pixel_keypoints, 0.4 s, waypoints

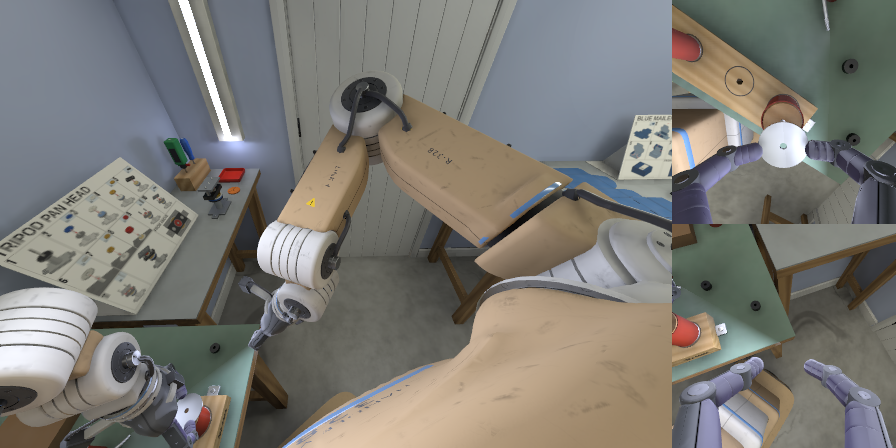R -149 207 479, -48 50 72, 36 -63 68, 42, tips 0 -30 145, 0 29 146. L -261 328 394, -1 73 69, -63 -54 56, 39, tips 0 28 130, 0 -28 131. Base. Camera 617, 0 -73 -69

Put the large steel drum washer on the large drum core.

R447623499421666495439621504t500501500i500501500 L301768487339770477344809496t500495498i500509497 B500500500
